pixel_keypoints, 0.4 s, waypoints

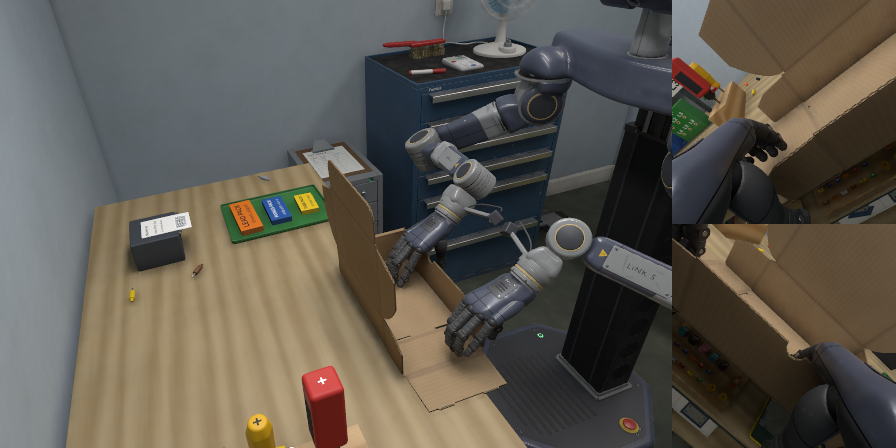R 185 112 1054, -9 88 46, -86 16 -48, 96, tips 16 -12 123, 21 105 125, 4 106 124, -13 106 122, -28 105 102. L 246 204 864, -13 87 48, 93 -6 36, 73, tips 15 -3 124, 21 -91 125, 4 -90 125, -12 -91 122, -27 -89 109. Base. Camera 1480, -6 -84 -54

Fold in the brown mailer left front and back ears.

R591508503603570503562588506t500500500i500501500m500501502l500499501 L652586501655661502611671500t500500500i500501500m500500500r500500500l499497499 B500500500
